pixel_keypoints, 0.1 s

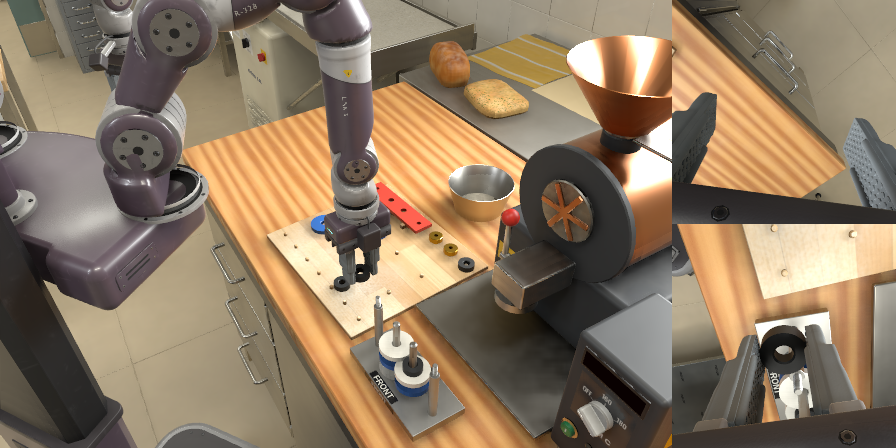R 40 77 990, 6 77 63, 88 -35 33, 32. L -381 -234 1171, 7 78 63, -89 -23 38, 94. Base. Camera 847, -7 -77 -63

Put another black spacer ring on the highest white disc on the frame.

R539508454535597463546590452 L291237500287317500331330500 B500500500
